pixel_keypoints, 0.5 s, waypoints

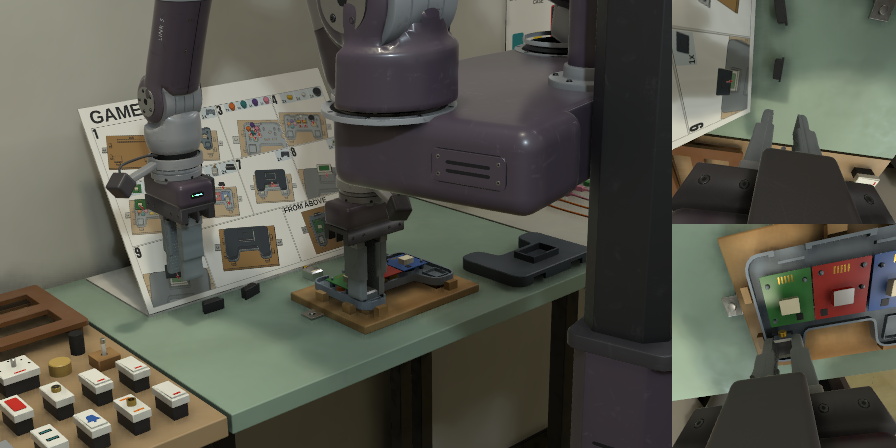R 40 82 1337, 4 95 32, 78 -22 59, 19. L -197 55 1323, 3 95 32, 61 23 -75, 26. Base. Camera 546, -4 -95 -32

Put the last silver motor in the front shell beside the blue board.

R527457499514595496545579502 L341429500 B500500500
